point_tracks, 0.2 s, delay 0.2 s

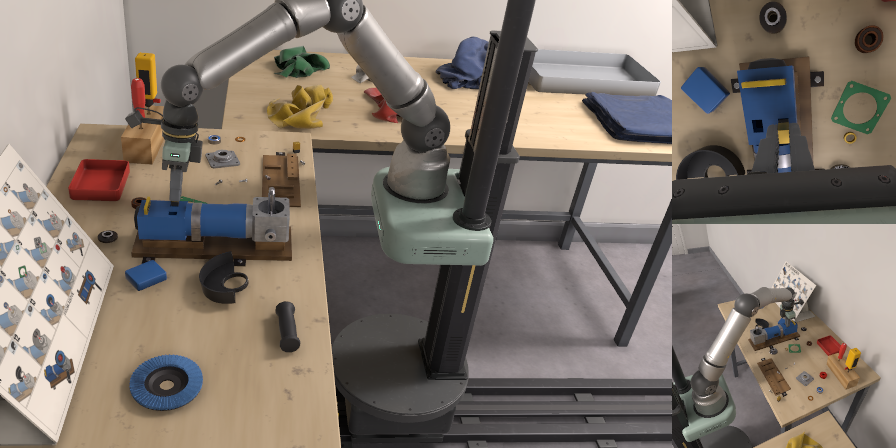R -322 -63 1382, -16 87 47, -8 -49 87, 11. Camera 847, 8 -83 -55
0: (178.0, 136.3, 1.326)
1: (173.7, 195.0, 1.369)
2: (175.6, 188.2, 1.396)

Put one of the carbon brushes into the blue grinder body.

0: (170.5, 141.1, 1.318)
1: (173.0, 197.3, 1.375)
2: (174.3, 191.8, 1.393)
